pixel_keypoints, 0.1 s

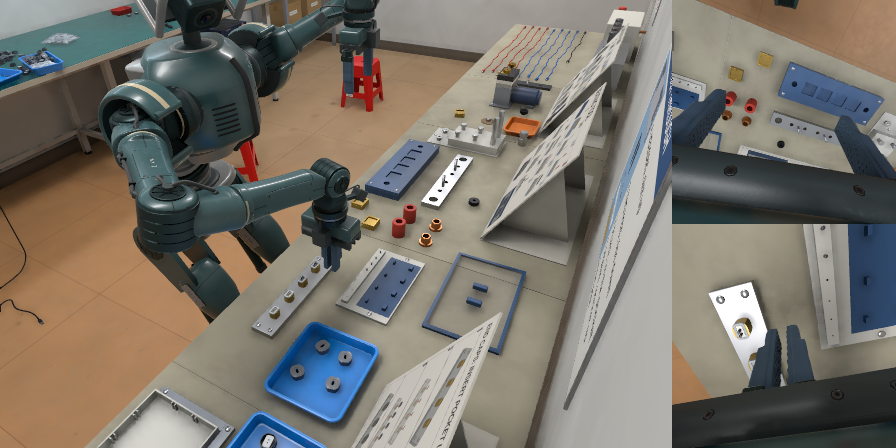R -8 82 1000, 2 80 60, 86 30 -42, 8. L 53 -337 1113, 3 80 60, 39 -56 73, 110. Base. Camera 725, -3 -80 -60

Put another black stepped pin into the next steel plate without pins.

R519483511512548511526556509 L521202500 B500500500
